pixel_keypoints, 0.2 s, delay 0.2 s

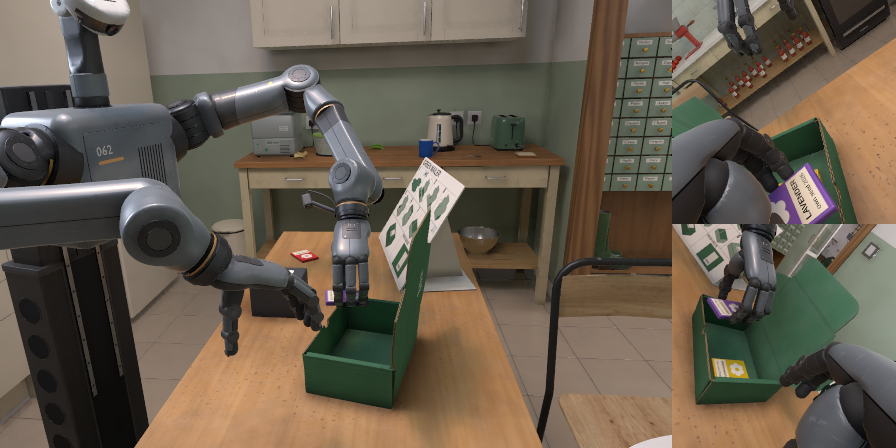R -92 145 662, 14 92 36, 85 -30 44, 94, tips 17 -9 123, 29 101 125, 6 102 125, -18 102 121. L 16 129 903, 2 95 31, 0 -31 95, 46, tips 18 -15 124, 26 -78 124, 6 -78 124, -15 -75 121. Base. Camera 522, -3 -95 -30

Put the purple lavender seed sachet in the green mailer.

R415538500392681499470631502t500499500i500500500m500500500r500500500 L517558432515642428521664440t501493500i500503500m500501500r500501500 B500500500
